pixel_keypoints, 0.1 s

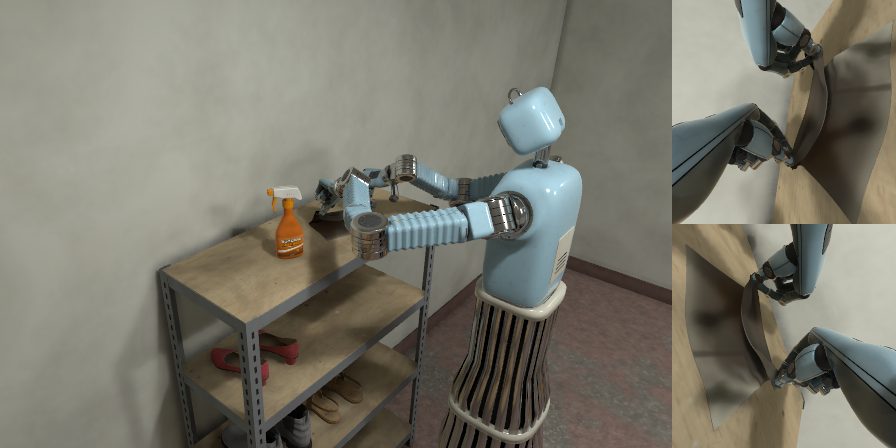R 98 -85 1849, 18 58 79, -91 -21 37, 0, tips 17 79 126, 18 93 127, 6 63 78, -10 65 57, -22 63 50. L -45 -45 1764, -51 79 34, 13 46 -88, 0, tips 15 -76 127, 20 -90 127, 7 -73 69, -9 -65 57, -22 -63 50. Camera 2027, 1 -89 -46

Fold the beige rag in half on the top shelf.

R524429493533465491528463492t501521491i504478492m501499496r500500500l501500500 L506435491489483491488479491t503478491i503519492m500503499r500500500l501500500
